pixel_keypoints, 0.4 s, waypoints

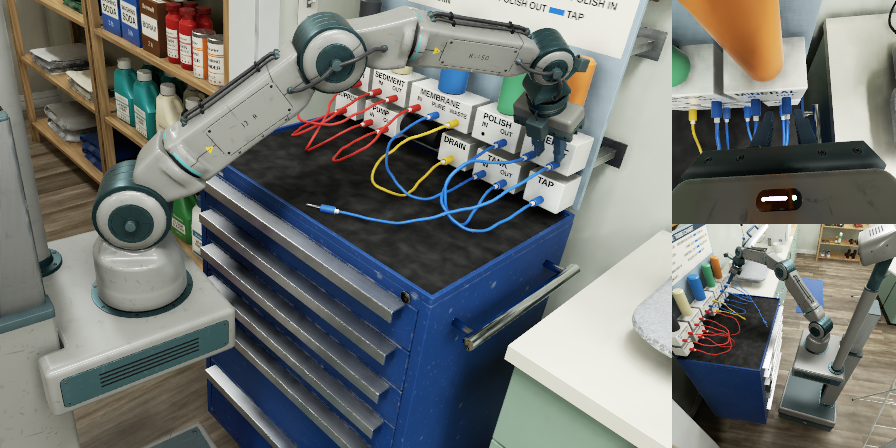R 396 -134 1134, 29 58 76, 70 42 -58, 29. Base. Camera 588, 8 -85 -51

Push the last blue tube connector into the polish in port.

R671318468647381474673388489 B500500499
